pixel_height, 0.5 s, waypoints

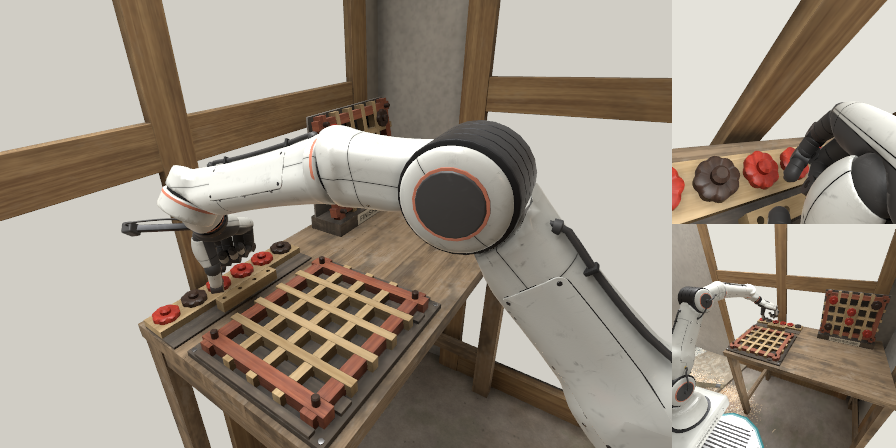R -269 454 690, -1 100 6, -12 -6 99, 17, tips 24 40 154, 24 94 157, 9 62 105, -15 57 94, -30 55 85. Base. Camera 524, -2 44 90, 100 6 0

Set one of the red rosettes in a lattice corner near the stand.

R169296066500500501499t500501500i500500500m500500500r500500500l501500500 B500500500
